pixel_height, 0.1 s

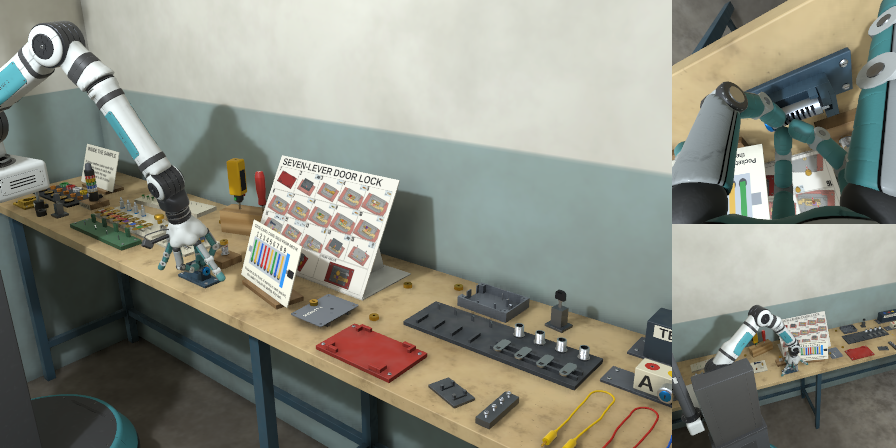R -385 706 1620, 18 97 19, 50 -25 83, 8, tips 0 -12 133, 105 -34 136, 7 10 132, -8 9 133, -106 -34 136. Base. Camera 750, -2 35 94, 100 5 0

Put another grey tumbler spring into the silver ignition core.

R199261059500500500499t500500500i507498493m500500500r500500500l496499497
